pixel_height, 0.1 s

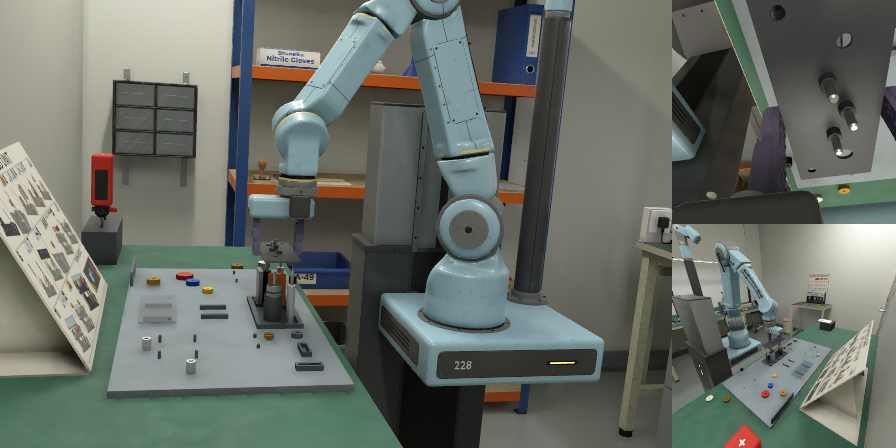R -54 259 1191, 0 100 0, -97 0 -22, 57. Base. Camera 383, 1 18 98, 100 -6 0

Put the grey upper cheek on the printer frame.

R293250118500500500491 B500500500
